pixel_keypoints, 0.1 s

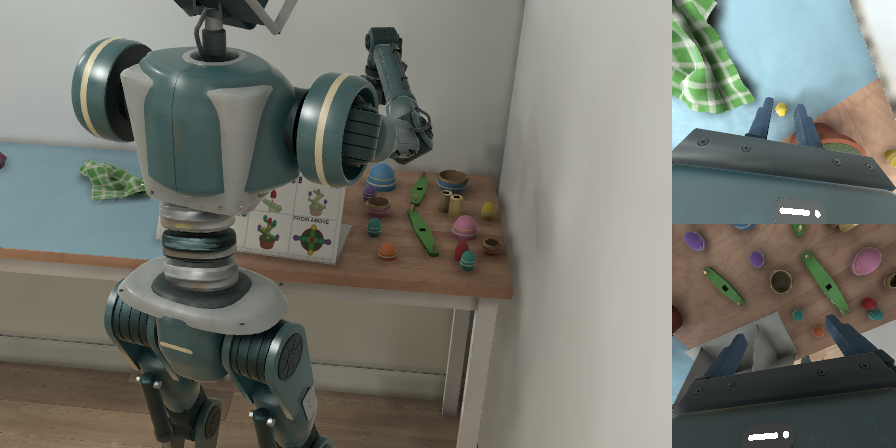R 94 -214 1854, -3 88 47, 92 21 -33, 110. L -403 -184 2106, -12 80 58, 83 -24 51, 30. Base. Camera 1708, 3 -88 -47

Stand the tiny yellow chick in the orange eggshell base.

L346334500 B500500500
